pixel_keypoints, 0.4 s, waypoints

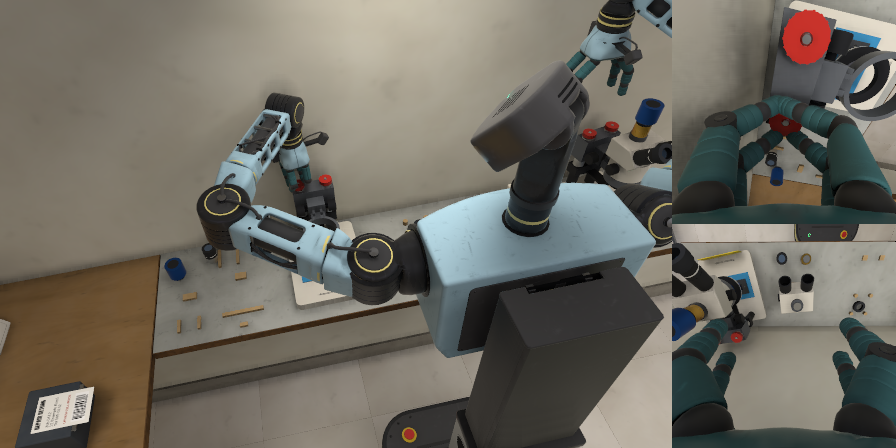R 527 -278 1002, 8 68 73, -98 19 -7, 101, tips 18 -59 131, 19 59 131, -19 59 131, -19 -59 131. L -96 -103 1205, 6 64 77, 37 70 -61, 0, tips 19 -1 125, 19 -6 129, -19 -8 129, -19 10 129. Base. Camera 1875, -8 -68 -73

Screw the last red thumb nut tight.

R772215498780292499725306498t500499500i500500500m500500500r500500501 L454383498459442499463434497t499497498i500519488m500521488r500478488 B500500500
